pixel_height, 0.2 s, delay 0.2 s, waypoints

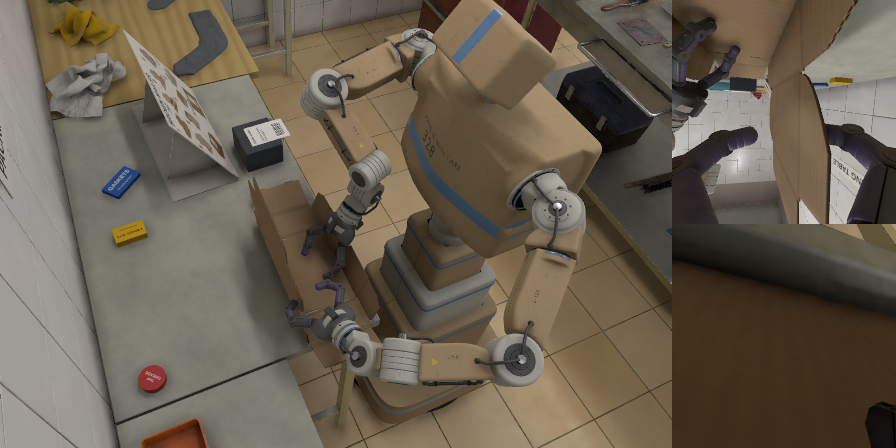R 4 1172 757, -47 79 -38, 62 -1 -79, 70, tips 0 -44 145, 0 43 145. L -19 1054 603, -54 33 78, -80 10 -59, 48, tips 0 34 130, 0 -31 131. Base. Camera 1189, 4 80 60, 100 -5 0

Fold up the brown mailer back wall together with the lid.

R315264007501499499499t500504501i500502502 L290298132512482483498t500498500i500500500 B500500500
